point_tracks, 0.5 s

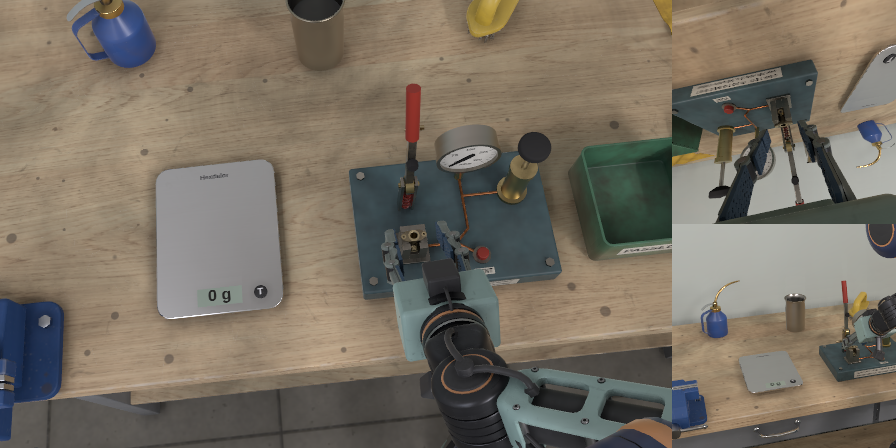R 100 22 813, -7 -46 89, -99 17 1, 50. Camera 889, -3 -34 -94
0: (438.3, 295.8, 0.706)
1: (446.4, 236.2, 0.812)
2: (389.4, 245.9, 0.813)

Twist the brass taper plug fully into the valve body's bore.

0: (514.8, 223.8, 0.638)
1: (475.4, 176.0, 0.747)
2: (441.9, 193.1, 0.743)
